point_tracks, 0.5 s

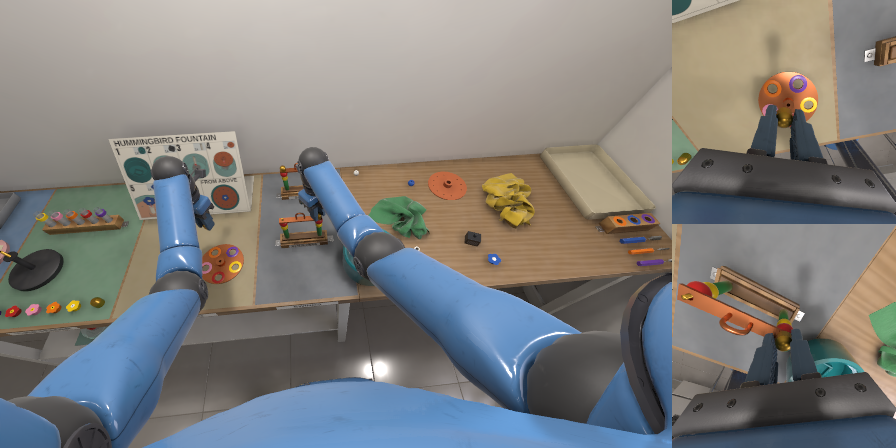R -58 -33 906, 0 56 83, 73 -56 38, 21. L -401 -1 868, 0 56 83, 94 27 -18, 21. Base. Camera 891, 0 -56 -83
0: (314.6, 187.9, 0.807)
1: (312.0, 216.3, 0.898)
2: (321.7, 209.3, 0.914)
10: (187.7, 197.9, 0.769)
11: (210.3, 224.4, 0.865)
12: (198.9, 220.8, 0.872)
base: (0.000, 0.000, 0.000)

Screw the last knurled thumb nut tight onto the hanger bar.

0: (314.5, 188.3, 0.807)
1: (311.1, 218.2, 0.895)
2: (322.4, 208.2, 0.918)
10: (187.7, 197.8, 0.769)
11: (207.5, 223.4, 0.866)
12: (201.8, 221.6, 0.870)
